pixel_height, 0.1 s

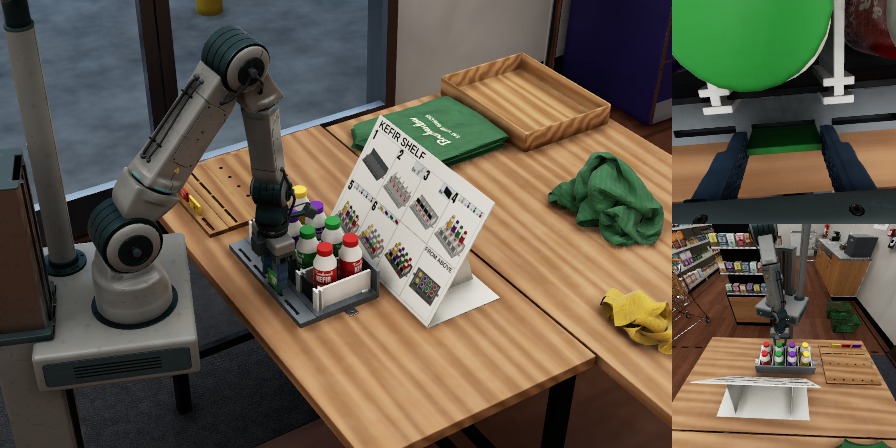R -137 1401 1793, 0 100 0, 52 0 -85, 55. Base. Camera 1438, 0 58 82, 100 0 0

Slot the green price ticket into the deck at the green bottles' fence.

R274275035500500500494 B500500500
